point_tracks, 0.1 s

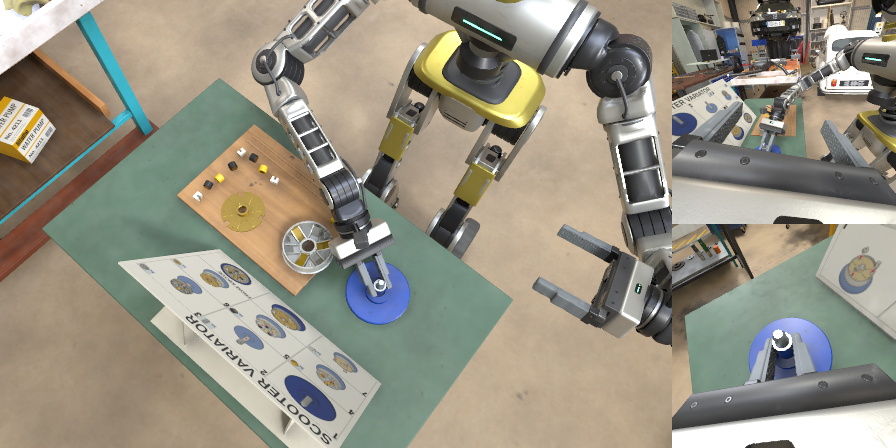R 83 120 1004, 37 88 30, -88 44 -20, 23. L 318 50 744, -83 -50 26, 54 -60 59, 110. Base. Camera 1002, 3 -39 -92
0: (355.8, 230.9, 0.968)
1: (387.3, 279.8, 1.008)
2: (368.3, 290.0, 0.999)
10: (636.7, 302.3, 0.713)
11: (567.6, 230.4, 0.782)
12: (541.4, 288.0, 0.705)
base: (0.000, 0.000, 0.000)

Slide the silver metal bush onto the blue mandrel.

0: (355.8, 230.9, 0.968)
1: (391.0, 277.8, 1.010)
2: (364.5, 292.0, 0.998)
10: (636.7, 302.2, 0.713)
11: (567.6, 230.3, 0.782)
12: (541.4, 287.9, 0.705)
